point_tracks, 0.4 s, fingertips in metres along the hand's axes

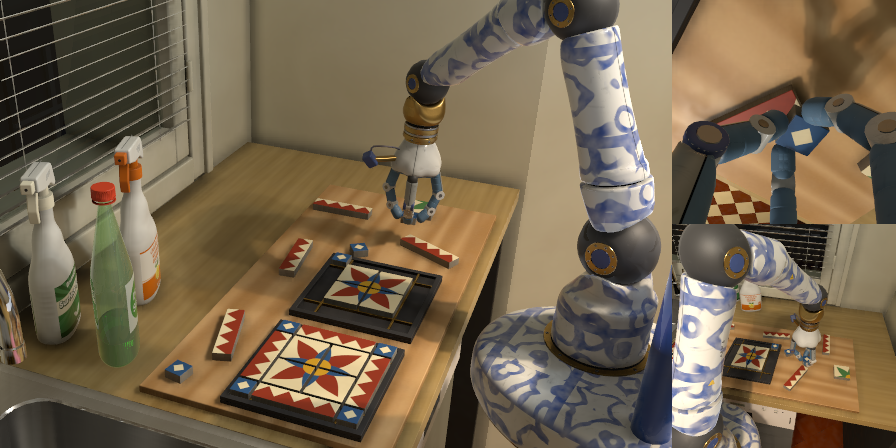R 132 -15 1469, -9 89 44, 20 -42 88, 18, tips 0 -6 145, 20 11 146, -20 11 146. Base. Camera 725, 4 -89 -45
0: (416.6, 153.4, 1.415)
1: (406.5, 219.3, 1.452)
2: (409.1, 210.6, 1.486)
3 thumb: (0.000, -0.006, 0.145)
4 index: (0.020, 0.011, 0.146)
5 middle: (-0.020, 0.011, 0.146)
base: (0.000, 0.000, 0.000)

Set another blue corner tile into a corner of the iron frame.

0: (434.1, 180.6, 1.326)
1: (418.7, 247.9, 1.367)
2: (421.4, 242.4, 1.387)
3 thumb: (0.000, -0.003, 0.143)
4 index: (0.013, 0.008, 0.144)
5 middle: (-0.014, 0.008, 0.144)
